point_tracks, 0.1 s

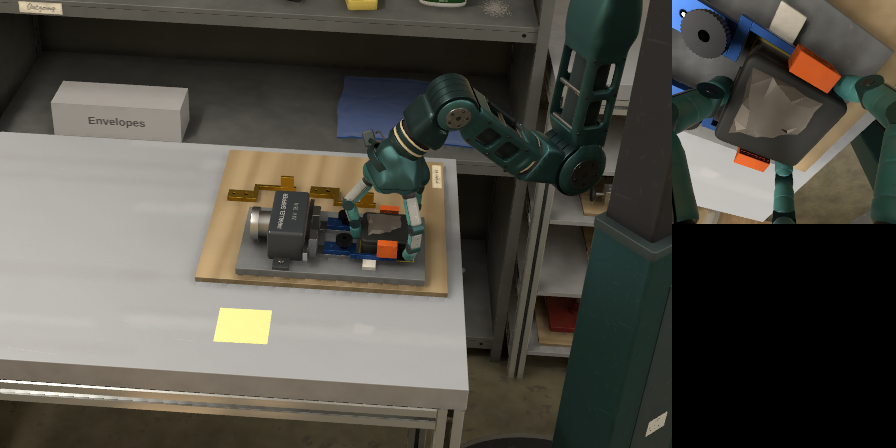R 86 14 1727, -4 83 56, 100 7 -4, 90, tips 0 -53 152, 47 27 152, -46 26 152. Base. Camera 1925, 3 -83 -56
0: (396.1, 165.0, 1.661)
1: (355.5, 229.4, 1.730)
2: (426.6, 234.3, 1.725)
3: (0.000, -0.053, 0.152)
4: (0.047, 0.027, 0.152)
5: (-0.046, 0.026, 0.152)
base: (0.000, 0.000, 0.000)

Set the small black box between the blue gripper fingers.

0: (396.0, 165.6, 1.661)
1: (353.8, 229.9, 1.730)
2: (428.3, 234.9, 1.726)
3: (0.000, -0.056, 0.152)
4: (0.050, 0.029, 0.153)
5: (-0.048, 0.028, 0.152)
